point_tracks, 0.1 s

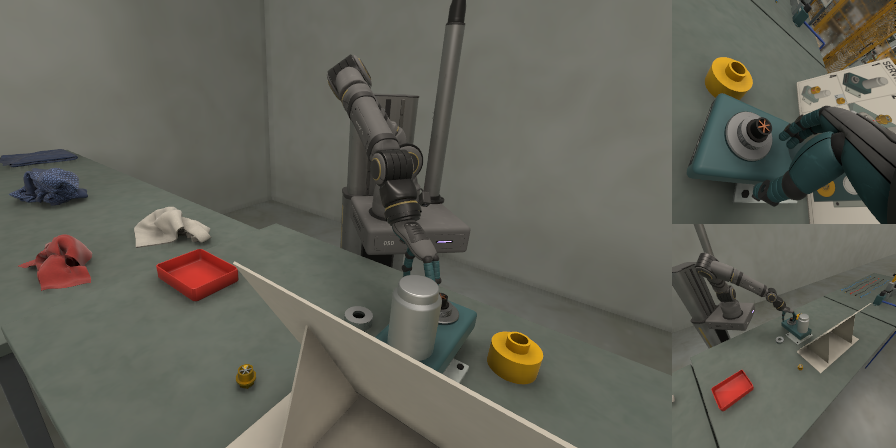R 146 108 637, -4 92 39, 37 38 -85, 56, tips 12 6 105, 18 74 106, 3 74 106. Base. Camera 1308, 3 -92 -38
0: (425.7, 221.9, 0.590)
1: (405.0, 272.9, 0.669)
2: (429.0, 294.9, 0.604)
3: (0.012, 0.006, 0.105)
4: (0.018, 0.074, 0.106)
5: (0.003, 0.074, 0.106)
base: (0.000, 0.000, 0.000)

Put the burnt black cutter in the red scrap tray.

0: (452.0, 225.1, 0.576)
1: (431.3, 278.6, 0.650)
2: (452.2, 298.5, 0.593)
3: (0.012, 0.013, 0.105)
4: (0.018, 0.065, 0.106)
5: (0.003, 0.068, 0.106)
base: (0.000, 0.000, 0.001)
